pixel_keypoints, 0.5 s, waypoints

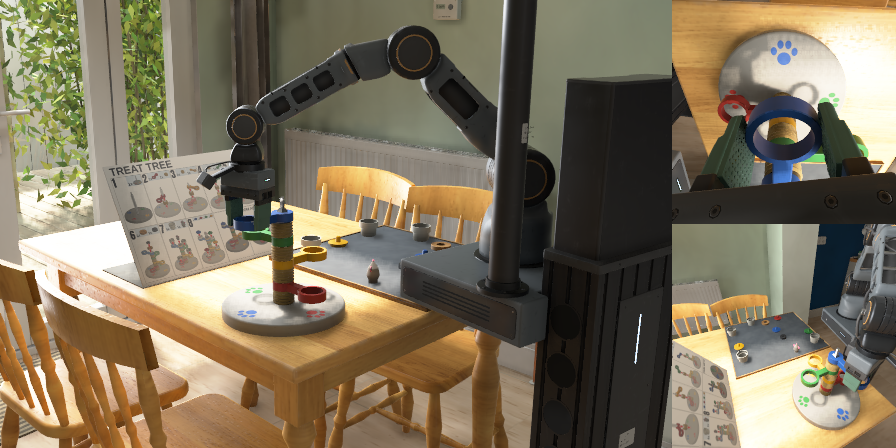R -172 -7 1491, -1 97 25, -84 -14 52, 55. Base. Camera 592, 0 -97 -25

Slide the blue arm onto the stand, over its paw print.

R411405501430500498394490503 B500500500
